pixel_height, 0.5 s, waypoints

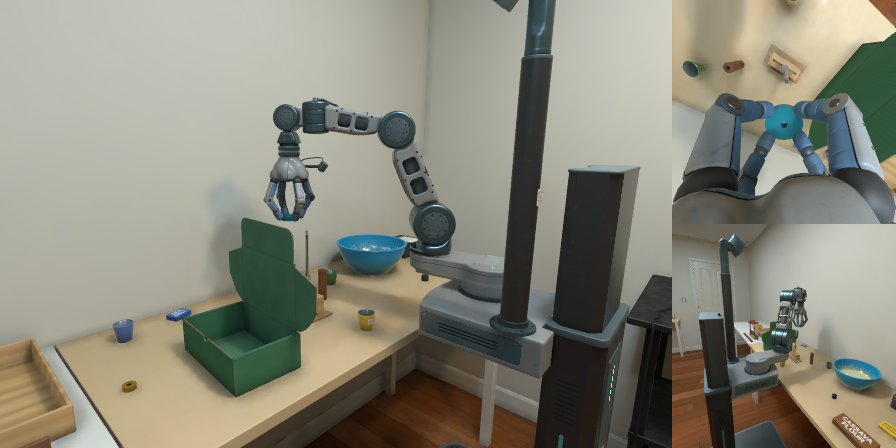R -130 194 1107, -1 100 0, -85 -1 -52, 42, tips 0 -30 156, 30 0 156, 0 31 157, -31 0 157. Base. Camera 504, 0 20 98, 100 0 0

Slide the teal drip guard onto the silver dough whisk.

R293218297500500499485t500511496i483500493m500481492r518500492 B500500500
